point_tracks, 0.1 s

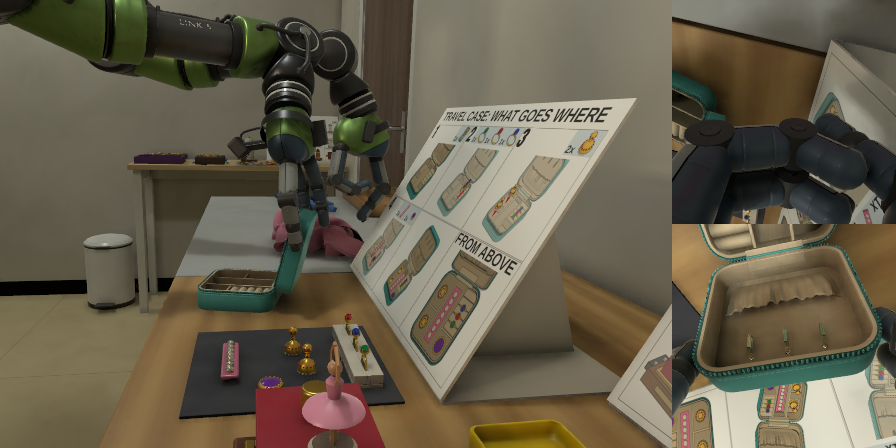R -40 4 670, 15 97 19, 16 -21 96, 100, tips 0 -55 147, 12 57 148, -12 65 147. L 17 -25 807, -21 98 -4, 94 21 26, 0, tips 0 28 145, 12 22 98, -12 22 97. Base. Camera 1040, 3 -98 -20
0: (289.3, 133.8, 0.648)
1: (293.3, 237.0, 0.613)
2: (313.7, 217.1, 0.728)
3: (0.000, -0.055, 0.147)
4: (0.012, 0.057, 0.148)
5: (-0.012, 0.065, 0.147)
10: (361.4, 132.6, 0.812)
11: (351.5, 208.2, 0.810)
12: (339.6, 205.3, 0.805)
13: (0.000, 0.028, 0.145)
14: (0.012, 0.022, 0.098)
15: (-0.012, 0.022, 0.097)
base: (0.000, 0.000, 0.000)

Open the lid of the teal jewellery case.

0: (289.3, 133.8, 0.648)
1: (293.4, 237.0, 0.613)
2: (313.9, 217.1, 0.728)
3: (0.000, -0.056, 0.147)
4: (0.012, 0.058, 0.148)
5: (-0.012, 0.066, 0.147)
10: (361.7, 132.7, 0.812)
11: (352.0, 208.4, 0.810)
12: (339.7, 205.5, 0.805)
13: (0.000, 0.027, 0.146)
15: (-0.012, 0.022, 0.098)
